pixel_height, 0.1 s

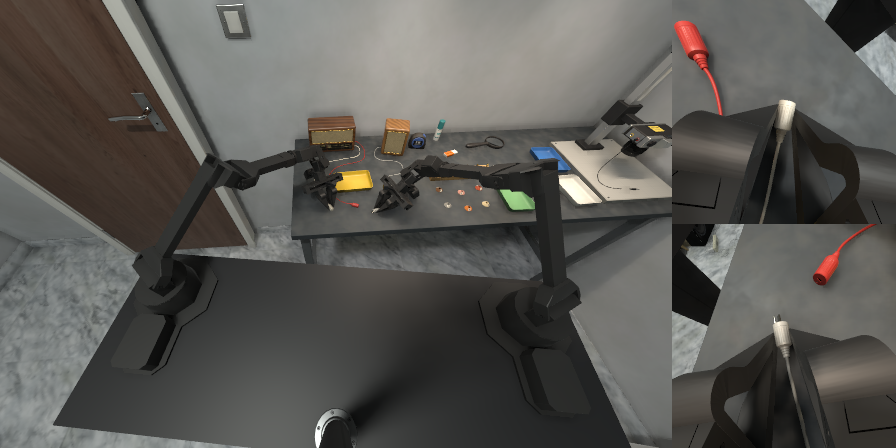R 155 685 552, -62 74 -26, -43 -4 90, 13. L -23 684 565, 26 84 -48, -84 -5 -54, 14. Camera 696, 0 82 58, 100 0 0

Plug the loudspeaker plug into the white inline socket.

R377208011499502500519 L329205012500500500490
